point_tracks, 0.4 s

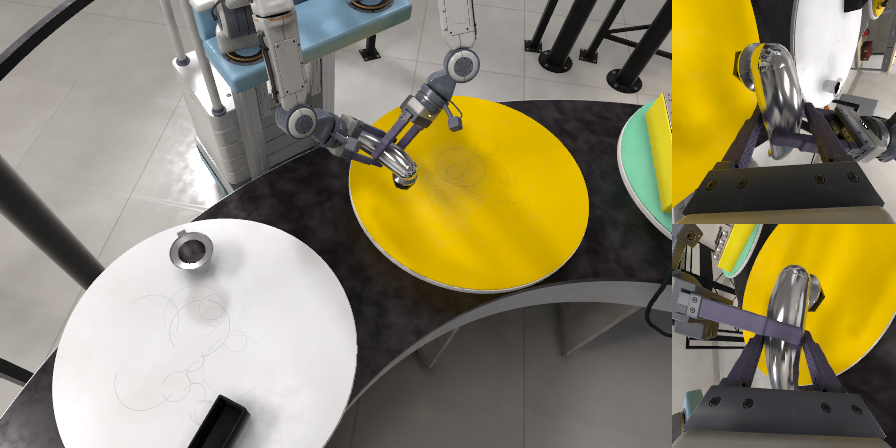R 108 -164 1076, 76 16 63, -45 83 33, 51. L 109 -155 1068, -60 70 40, -54 2 -84, 60. Camera 1085, 1 -52 -86
0: (343.0, 135.2, 1.001)
1: (390.8, 135.9, 1.064)
2: (375.6, 163.7, 1.088)
10: (419.7, 111.3, 1.021)
11: (375.4, 151.7, 1.035)
12: (391.7, 155.5, 1.102)

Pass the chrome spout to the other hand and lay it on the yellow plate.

0: (342.7, 134.8, 1.000)
1: (389.6, 137.5, 1.065)
2: (376.5, 161.4, 1.085)
10: (419.8, 111.0, 1.020)
11: (377.4, 152.0, 1.042)
12: (390.0, 154.9, 1.094)
